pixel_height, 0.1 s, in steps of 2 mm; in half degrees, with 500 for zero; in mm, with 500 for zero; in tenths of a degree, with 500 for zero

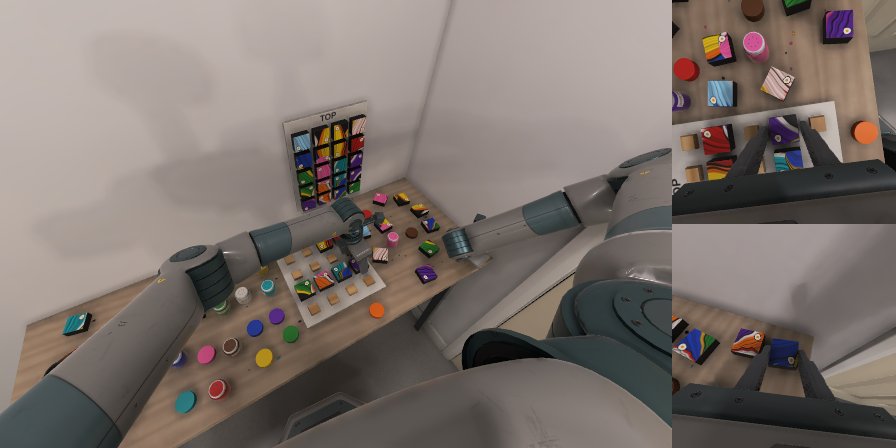R 449 734 493, 52 74 41, 62 0 -79, 49. L 71 725 446, 18 98 10, 47 0 -88, 60. Base. Camera 1585, 0 77 64, 100 0 0

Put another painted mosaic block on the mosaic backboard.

R469244444500500500490 L355256446500496500503 B500500500
